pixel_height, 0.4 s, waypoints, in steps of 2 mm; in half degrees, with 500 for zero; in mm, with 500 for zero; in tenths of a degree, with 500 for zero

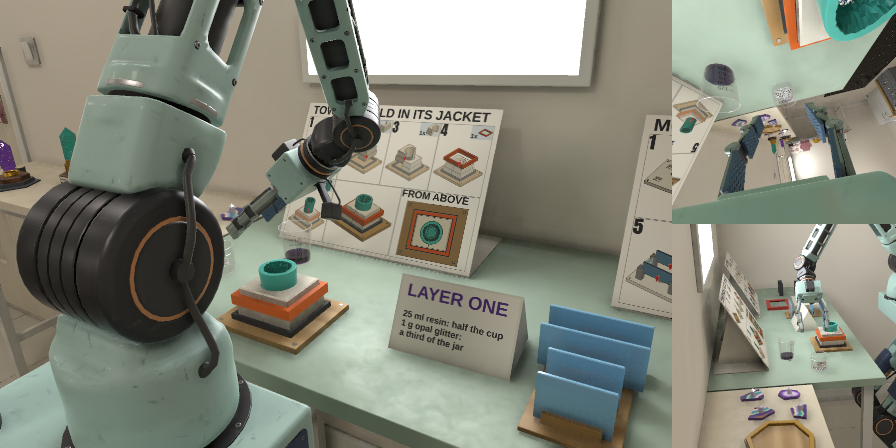R -159 310 850, -64 64 42, -54 1 -84, 75. Base. Camera 1230, -2 36 93, 100 6 0

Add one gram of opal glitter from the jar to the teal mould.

R271209471499499500500
